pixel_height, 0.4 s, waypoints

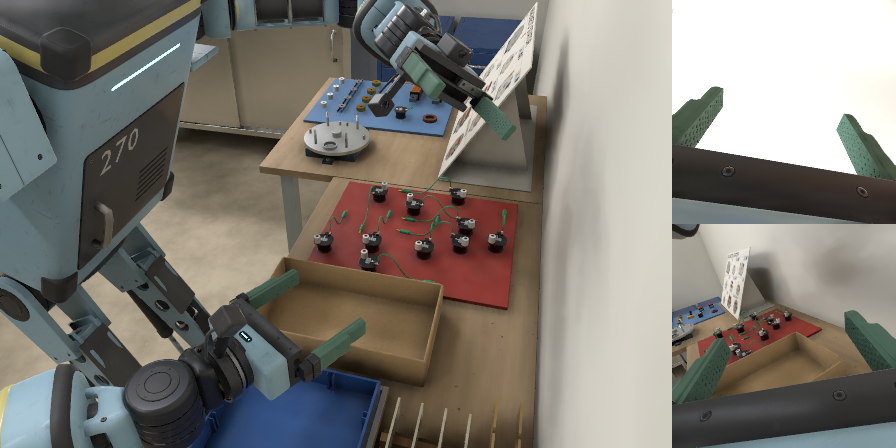R -36 486 496, 74 0 68, 68 0 -74, 110. L 144 291 607, 26 7 -96, 78 58 25, 110. Base. Camera 667, -2 60 80, 100 4 0

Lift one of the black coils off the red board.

R320303180 L467157287525480541500
